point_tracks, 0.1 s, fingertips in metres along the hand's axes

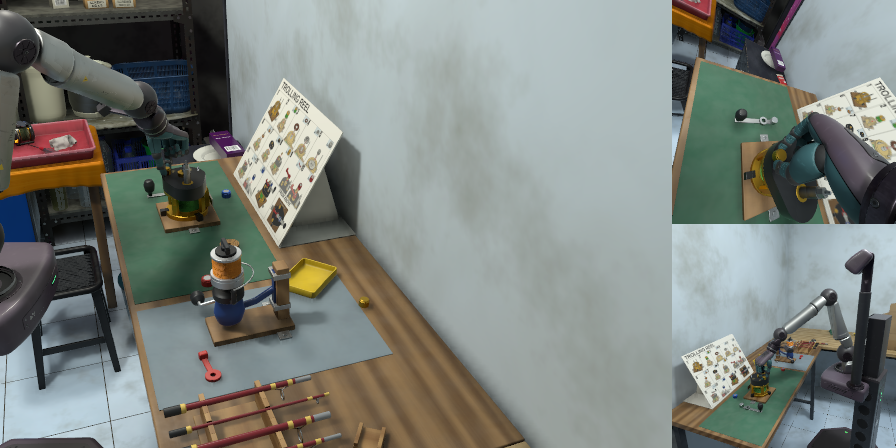R -404 -133 1609, -2 87 49, 23 -47 85, 6, tips 14 32 125, 16 62 127, 6 44 69, -10 41 63, -21 41 57. Base. Camera 794, 3 -88 -48
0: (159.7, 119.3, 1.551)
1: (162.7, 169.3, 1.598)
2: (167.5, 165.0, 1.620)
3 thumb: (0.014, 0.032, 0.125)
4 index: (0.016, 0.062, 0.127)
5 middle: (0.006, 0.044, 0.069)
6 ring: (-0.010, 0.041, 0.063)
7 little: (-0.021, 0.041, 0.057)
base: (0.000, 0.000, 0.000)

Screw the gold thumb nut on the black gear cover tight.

0: (159.7, 119.4, 1.551)
1: (162.5, 169.6, 1.597)
2: (167.6, 164.9, 1.621)
3 thumb: (0.017, 0.029, 0.125)
4 index: (0.015, 0.064, 0.127)
5 middle: (0.006, 0.044, 0.068)
6 ring: (-0.010, 0.041, 0.062)
7 little: (-0.021, 0.041, 0.056)
